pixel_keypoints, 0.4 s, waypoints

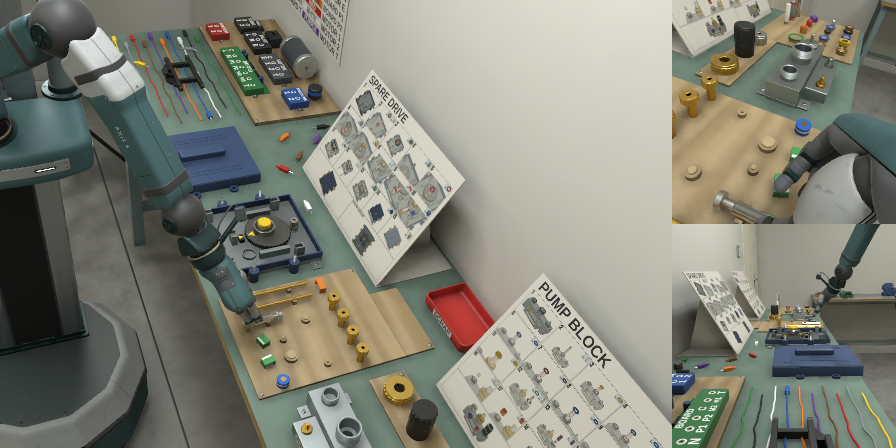R -154 158 1367, 27 46 85, 37 76 -53, 15, tips 15 26 124, 15 67 125, 6 43 75. Base. Camera 1109, 12 -73 -67

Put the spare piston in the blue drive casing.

R392590503415618501420636503t500501500i500500500m500500500 B500500500
